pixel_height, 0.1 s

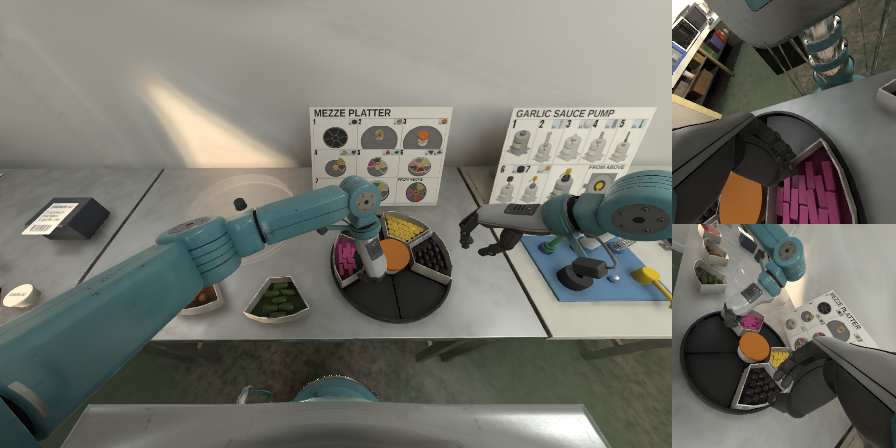R 291 394 253, 0 100 0, -68 0 73, 16, tips 15 31 124, 24 62 125, 6 62 125. L 65 518 257, -13 97 20, -58 -24 78, 0, tips 14 -39 124, 22 -52 125, 6 -53 124. Base. Head 0 52. Camera 566, 0 78 62, 100 0 0

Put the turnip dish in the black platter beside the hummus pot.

R475245172500500500501t500500500i500500500m500500500 L360271044500500500500t503480492i498511495m499507496 B500500500 E500500
